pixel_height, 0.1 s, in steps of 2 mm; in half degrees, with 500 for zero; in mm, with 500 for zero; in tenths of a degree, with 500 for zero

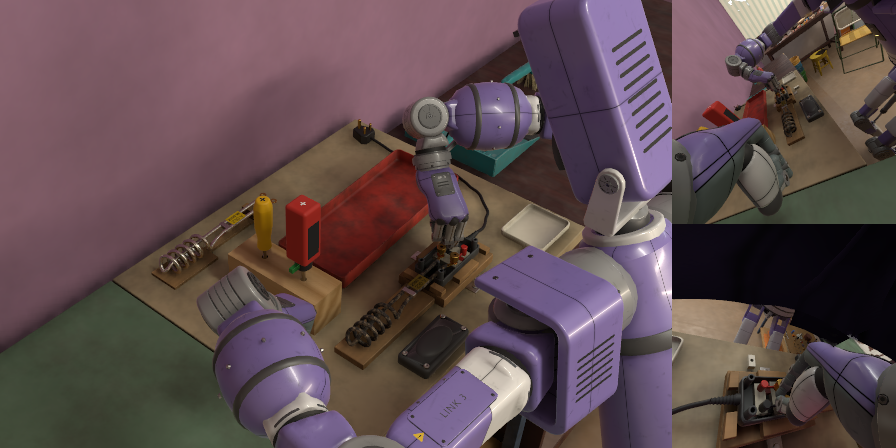R 217 1019 1170, 1 100 -3, 29 -3 -96, 0, tips 15 40 121, 19 50 123, 6 45 62, -10 43 55. L -38 945 829, 0 100 0, -49 0 -87, 0, tips 21 -44 80, 17 -46 124, 6 -44 75, -10 -40 66. Base. Camera 1926, 1 64 77, 100 -2 0

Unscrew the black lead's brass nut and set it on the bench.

R446242454500500500504t499488501i498514503m500500507r500498508 L292360491500500500500t500500499i499499501m500500501r500500501
